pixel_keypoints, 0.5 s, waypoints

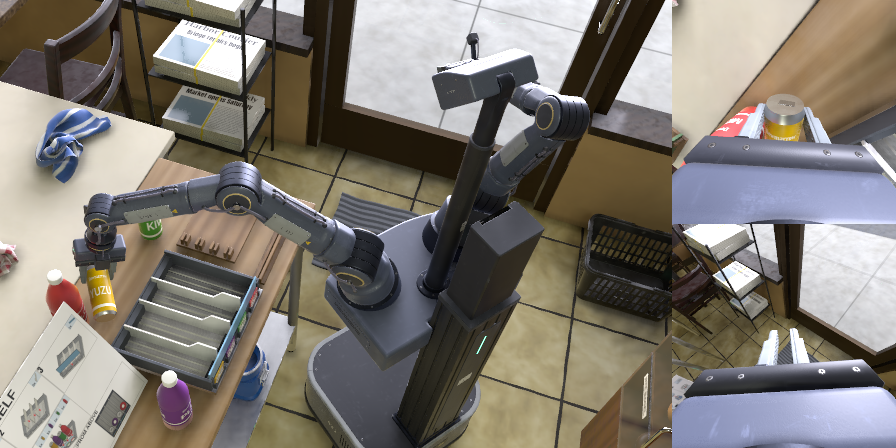R 306 -435 2028, -40 -25 88, 90 -30 33, 16. L -574 125 1737, -28 66 69, 88 -10 46, 52. Base. Camera 2383, 8 -61 -79

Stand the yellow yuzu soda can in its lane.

R631272500 L281514457277541465253552459 B500500500
